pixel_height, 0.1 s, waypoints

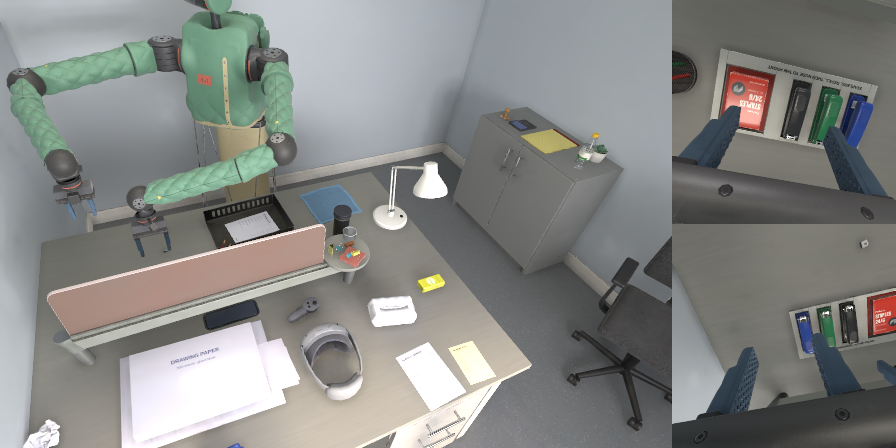R -804 1013 1087, 0 100 0, 91 0 41, 52. L -572 1133 1044, 9 97 -21, -91 0 -41, 80. Base. Camera 1345, 5 68 74, 100 -7 0

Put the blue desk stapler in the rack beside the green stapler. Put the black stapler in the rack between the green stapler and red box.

R083213332500500501500 L156244233495500498500 B500500500
